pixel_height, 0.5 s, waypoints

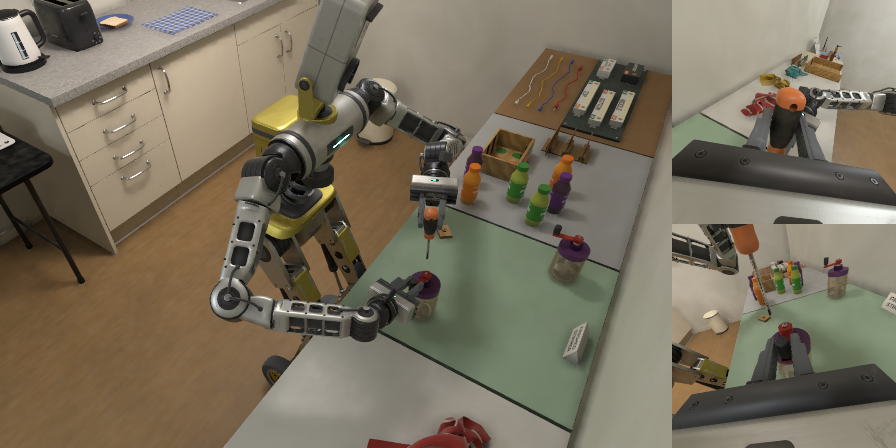R 187 918 778, 63 24 74, 76 0 -65, 20. L 215 764 832, -19 26 -95, -98 5 21, 33. Base. Camera 1079, 0 68 74, 100 0 0

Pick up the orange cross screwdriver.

R413283161 L433224325478499510467 B500500500
